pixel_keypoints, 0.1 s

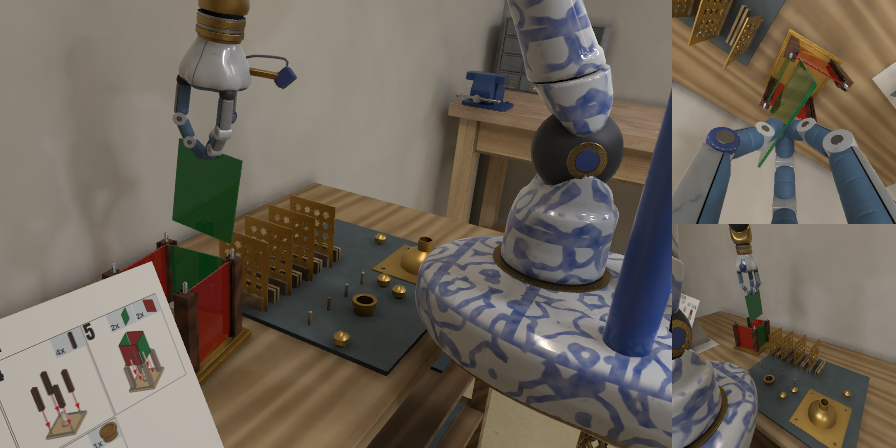R -175 -102 813, -20 88 44, -41 33 -85, 0, tips 0 -9 146, 5 4 146, -5 4 146. Base. Camera 542, 6 -92 -39

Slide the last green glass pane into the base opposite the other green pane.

R355266438354398458333410427t500523485i474484477m527483476 B500500500
